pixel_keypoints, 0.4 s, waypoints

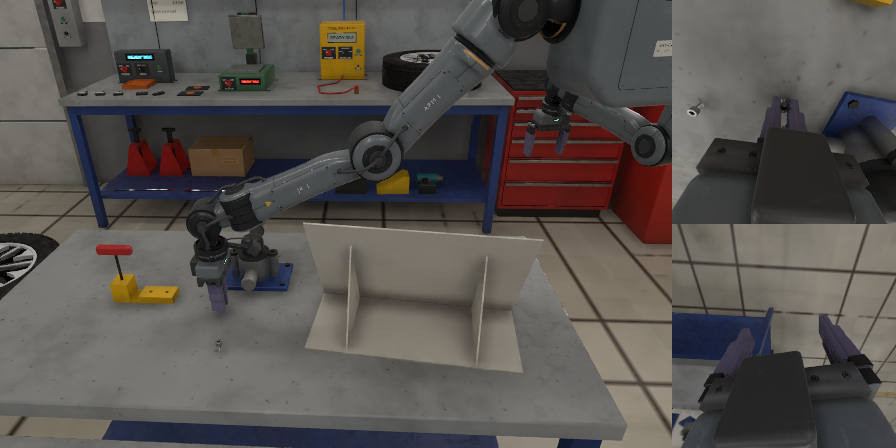R 635 -225 1548, -1 84 54, 99 -8 15, 94. L -257 173 1115, 2 88 47, 6 -47 88, 13. Base. Camera 1554, -2 -88 -47

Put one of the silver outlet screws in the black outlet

R714330498 L377543498385609493382616503 B500500500
